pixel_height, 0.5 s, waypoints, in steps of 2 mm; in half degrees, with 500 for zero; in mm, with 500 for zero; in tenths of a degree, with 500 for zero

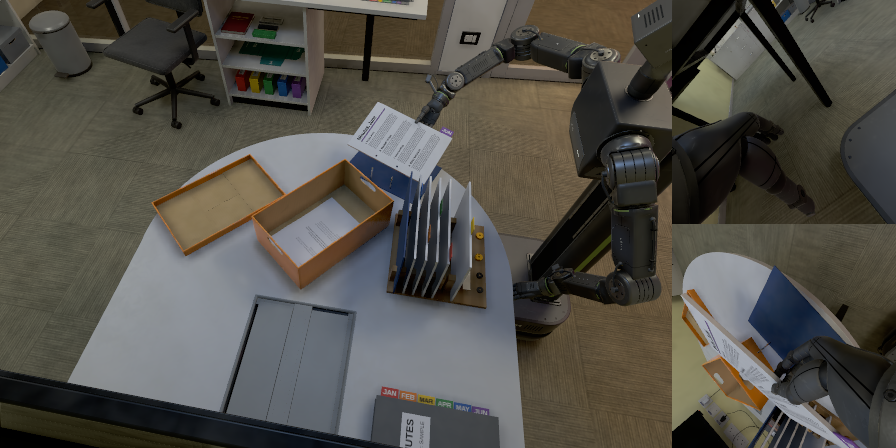R 299 995 1128, -57 -16 -80, -24 97 -2, 1, tips 13 33 104, 20 47 105, 3 47 105, -11 45 103, -23 44 91. L 699 1412 665, 0 100 0, 98 0 -18, 81, tips 13 10 103, 18 -89 104, 3 -90 105, -11 -90 102, -24 -88 86. Base. Camera 1914, 1 82 57, 100 -1 0

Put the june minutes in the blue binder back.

R411134429490505494499t501529484i496482491m500496498r501496498 L517294251 B500500500
